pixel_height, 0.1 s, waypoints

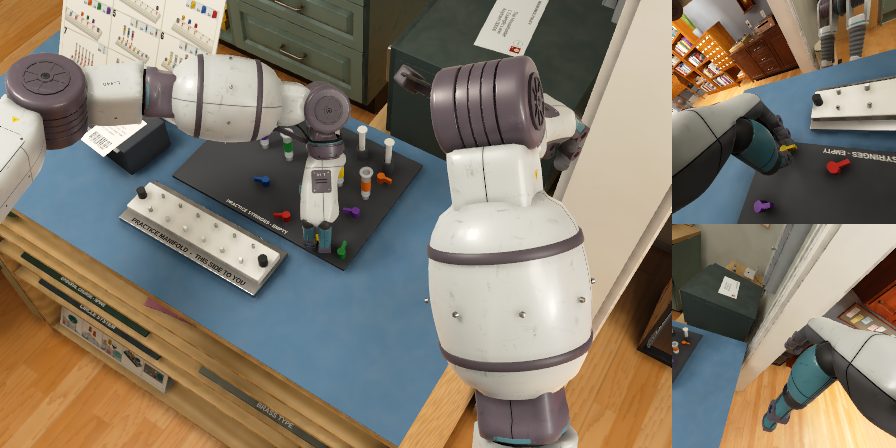R 201 697 546, 0 100 0, 76 0 65, 119, tips 21 -14 152, 30 130 154, 6 130 155. L -51 1153 781, 1 100 1, -4 -1 100, 5, tips 21 -44 153, 34 -69 155, 9 -72 154. Base. Camera 1189, -1 82 57, 100 2 0

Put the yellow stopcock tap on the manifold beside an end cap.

R513180493500500500500 L309224064500500501495t501493498i499504498m500503499 B500500500
